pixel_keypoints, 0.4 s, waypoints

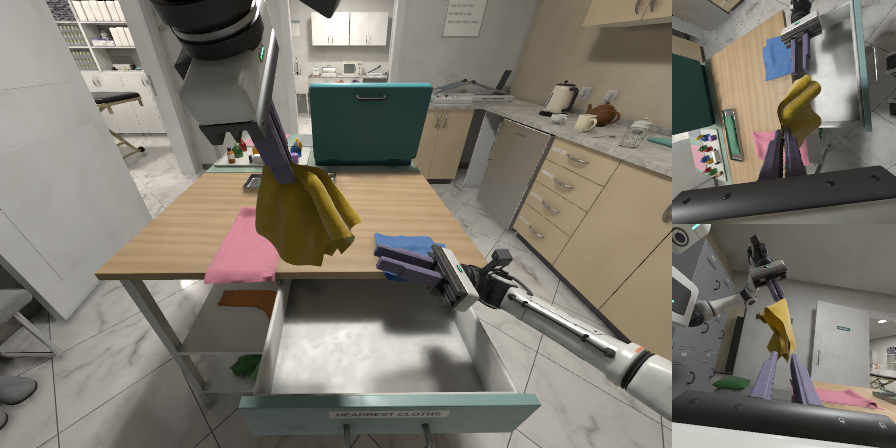R 87 62 460, -93 -29 -21, -1 -56 83, 24. L -70 -73 342, 10 43 90, 1 90 -44, 5. Base. Head 0 34. Camera 1259, 0 -83 -56

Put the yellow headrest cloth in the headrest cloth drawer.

R559579555510557546509537533 L413300499448428503449410497 B500500500 E500501
